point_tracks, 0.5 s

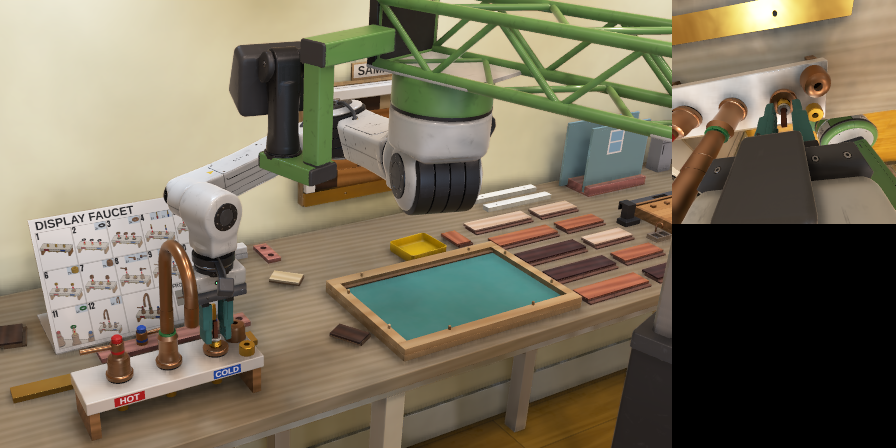R -203 182 1438, -3 91 41, 86 -18 47, 24. Base. Camera 1670, 3 -91 -41
0: (212.8, 267.7, 1.389)
1: (202.4, 334.2, 1.428)
2: (226.7, 327.9, 1.448)
base: (0.000, 0.000, 0.000)

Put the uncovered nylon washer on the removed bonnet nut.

0: (212.2, 262.0, 1.385)
1: (204.8, 328.0, 1.426)
2: (223.2, 323.3, 1.442)
